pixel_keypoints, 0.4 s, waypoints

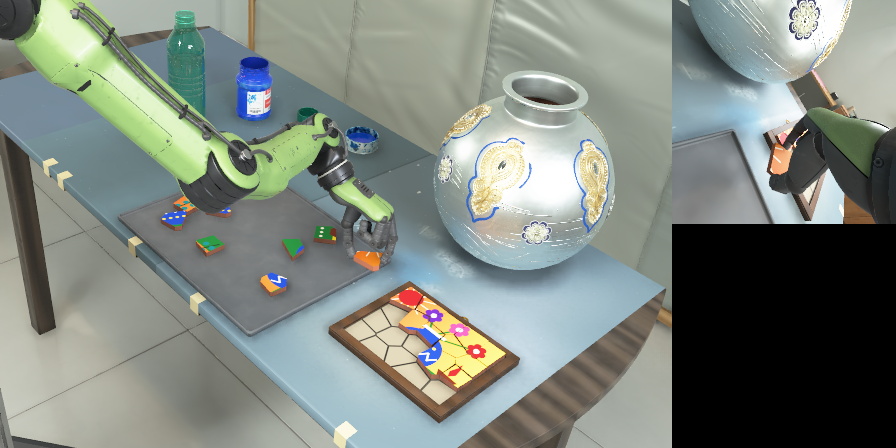R 56 52 1429, -5 94 34, 95 15 -26, 27, tips 15 18 124, 15 75 125, 7 45 63, -10 43 56. Base. Camera 932, 8 -81 -58

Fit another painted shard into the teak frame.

R557469479543565484559573480t500513498i501487498m500500500r500500500 B500500500
